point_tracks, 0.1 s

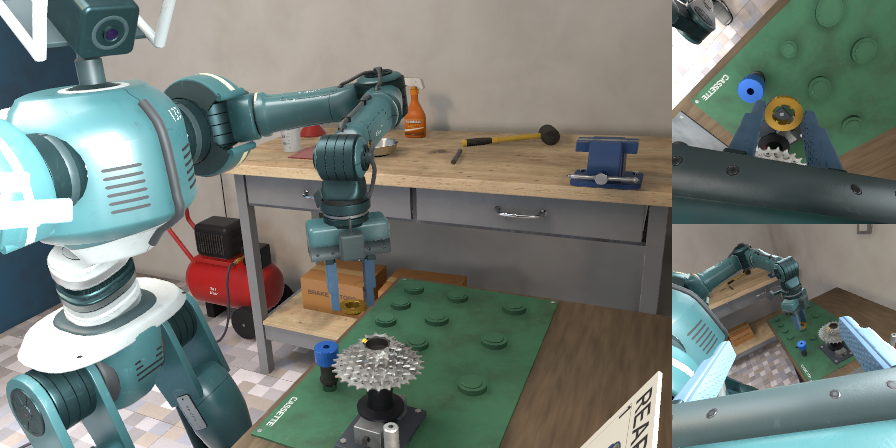R -285 -27 578, 74 -9 67, 67 26 -70, 110. L 23 108 880, 8 94 33, 99 -12 12, 39. Base. Camera 536, -7 -94 -33
0: (-122.5, 203.0, 0.498)
1: (14.0, 180.3, 0.624)
2: (58.2, 211.0, 0.533)
10: (345.3, 219.1, 0.841)
11: (371.1, 294.8, 0.884)
12: (331.2, 300.3, 0.877)
base: (0.000, 0.000, 0.000)

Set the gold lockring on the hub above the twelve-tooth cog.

0: (-122.4, 203.2, 0.498)
1: (14.1, 180.4, 0.624)
2: (58.3, 211.2, 0.533)
10: (346.6, 216.8, 0.828)
11: (368.4, 292.1, 0.877)
12: (336.4, 300.9, 0.858)
